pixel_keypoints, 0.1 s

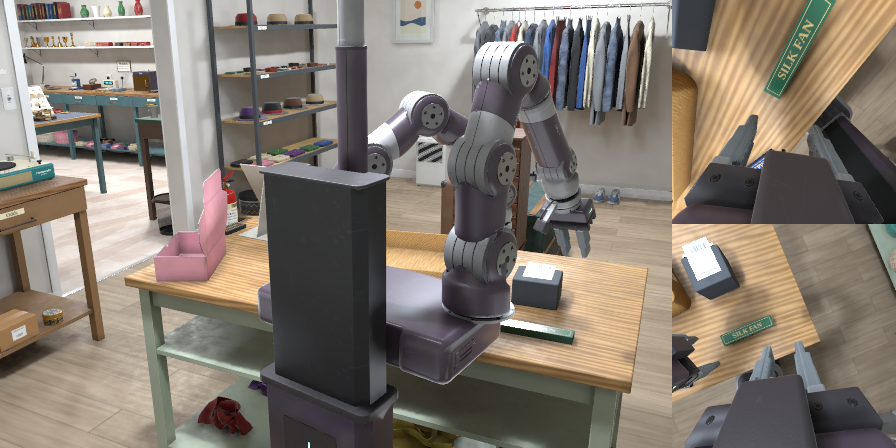R 514 53 1366, 37 77 52, 76 7 -65, 30. L 381 139 1540, 2 95 30, -14 30 -94, 72. Base. Camera 1514, -2 -96 -30

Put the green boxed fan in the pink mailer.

R727470500725533500749537500 L677523501672604503676583499 B500500500
